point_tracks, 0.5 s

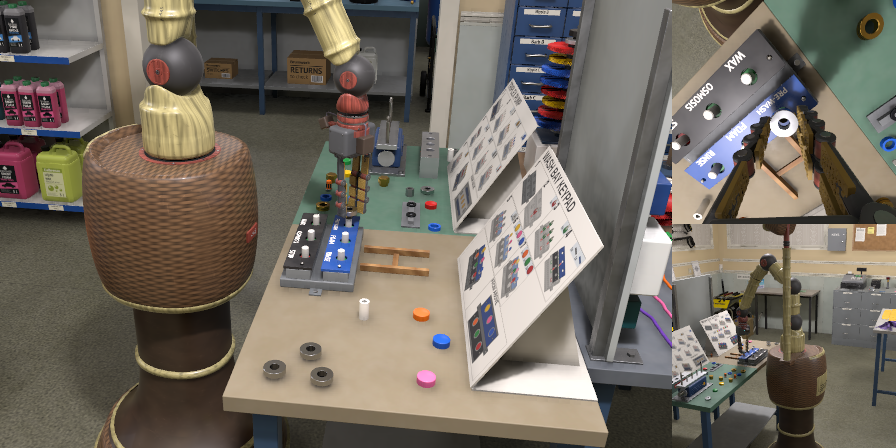R 30 -41 1435, -2 90 43, 71 -29 65, 34. Base. Camera 1498, 2 -90 -43
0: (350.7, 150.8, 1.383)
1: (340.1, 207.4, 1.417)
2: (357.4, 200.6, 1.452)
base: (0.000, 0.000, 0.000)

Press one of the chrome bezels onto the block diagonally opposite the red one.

0: (350.5, 161.7, 1.393)
1: (345.4, 215.4, 1.438)
2: (352.0, 212.7, 1.451)
